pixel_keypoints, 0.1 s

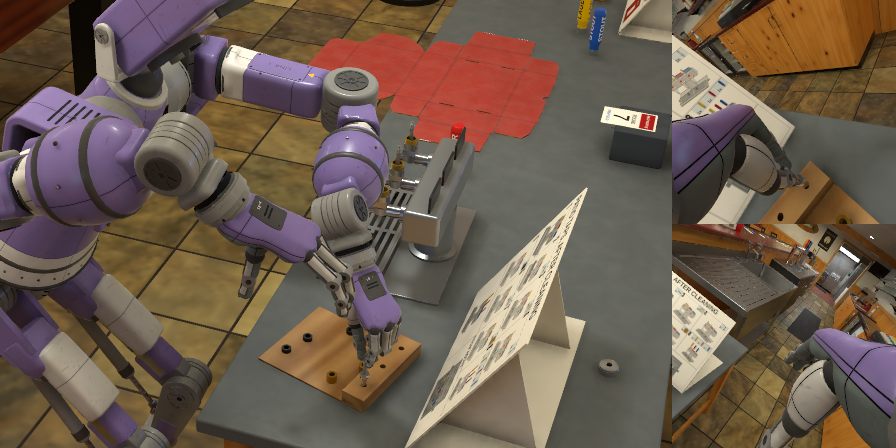R -47 77 1283, 9 80 59, 98 3 -20, 96, tips 15 -12 123, 21 106 124, 4 106 125, -13 107 122. L 45 201 1709, -4 83 56, -58 -48 66, 0, tips 15 -39 125, 16 -57 126, 7 -44 69, -10 -41 61. Base. Camera 1212, 4 -83 -56

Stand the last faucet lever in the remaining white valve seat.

R446472500 L534592496525678497533692495t500495499i501505498m500500500r500500501
